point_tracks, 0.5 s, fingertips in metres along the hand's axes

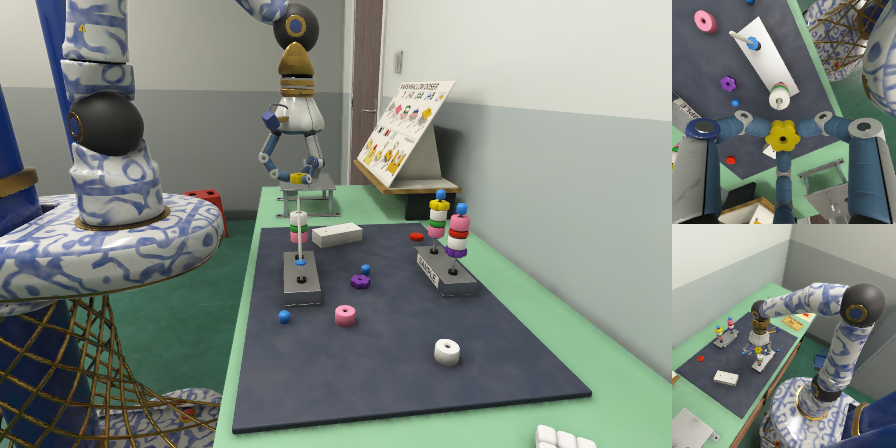R -69 -79 684, -2 94 35, -61 -29 74, 32, tips 0 -24 132, 21 12 132, -21 12 131. Base. Camera 353, 2 -94 -35
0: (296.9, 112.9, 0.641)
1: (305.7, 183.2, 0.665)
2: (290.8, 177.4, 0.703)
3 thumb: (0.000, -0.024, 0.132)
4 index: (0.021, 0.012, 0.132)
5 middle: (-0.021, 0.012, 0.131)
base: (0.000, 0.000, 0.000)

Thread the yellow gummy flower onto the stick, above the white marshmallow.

0: (297.7, 109.0, 0.629)
1: (304.2, 180.0, 0.657)
2: (293.2, 176.0, 0.684)
3 thumb: (0.000, -0.021, 0.130)
4 index: (0.015, 0.009, 0.128)
5 middle: (-0.016, 0.009, 0.129)
